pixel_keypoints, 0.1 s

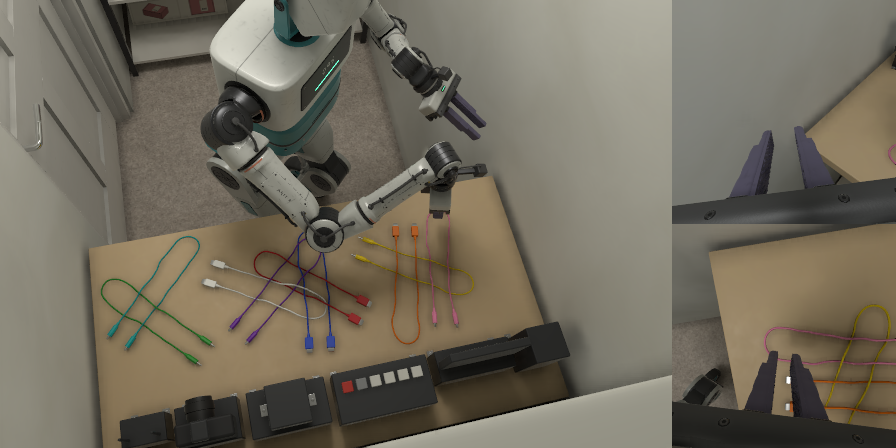R 257 -36 1487, 12 38 92, -10 92 -37, 18. L 365 -245 1530, 75 56 36, -45 82 -35, 30. Base. Camera 2255, 5 -37 -93

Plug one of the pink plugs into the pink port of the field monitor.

R603446500601467500600487500 L608314500636370500643347500 B500500538
